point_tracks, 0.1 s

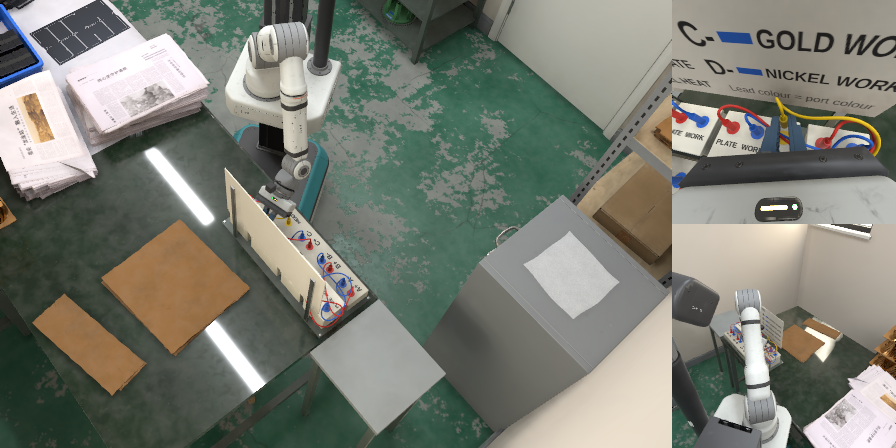R -229 14 1996, -50 84 21, -82 -54 20, 11. Base. Camera 1888, 10 -49 -87
0: (278.8, 194.0, 1.970)
1: (263.7, 230.2, 1.992)
2: (255.6, 224.7, 1.999)
base: (0.000, 0.000, 0.000)

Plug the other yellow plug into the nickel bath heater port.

0: (280.4, 192.9, 1.973)
1: (263.9, 228.1, 1.997)
2: (258.7, 224.6, 2.001)
